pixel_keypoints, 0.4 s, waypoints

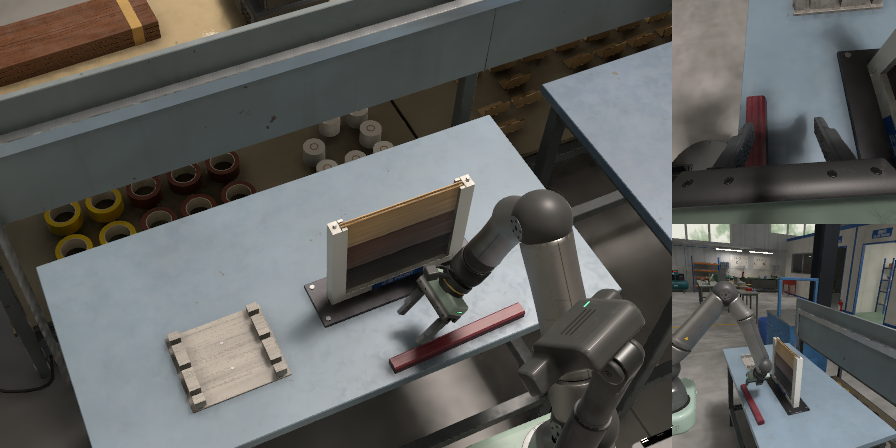R 163 213 1961, -60 68 41, -44 -72 54, 70. Base. Camera 2505, 1 -60 -80

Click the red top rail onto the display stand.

R644605496618684497596635497 B500500500
